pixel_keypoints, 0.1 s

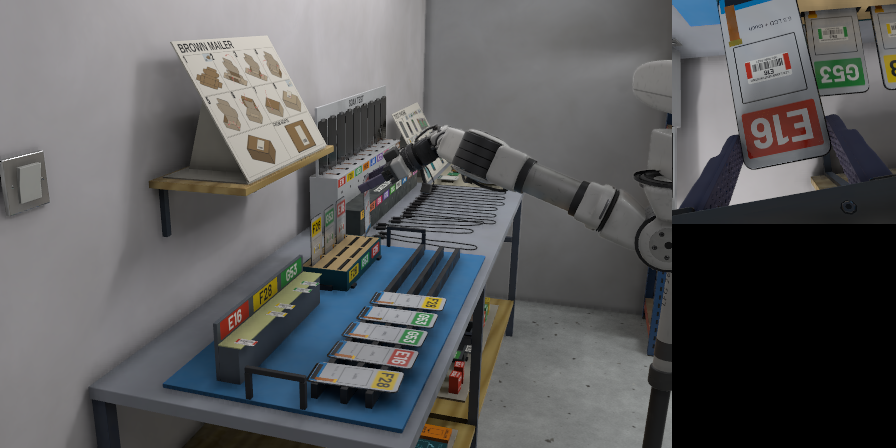R 79 -107 1796, -82 42 38, -23 38 -90, 71. Camera 632, -1 -96 -28

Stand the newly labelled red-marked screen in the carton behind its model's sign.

R559408509525433510516444514
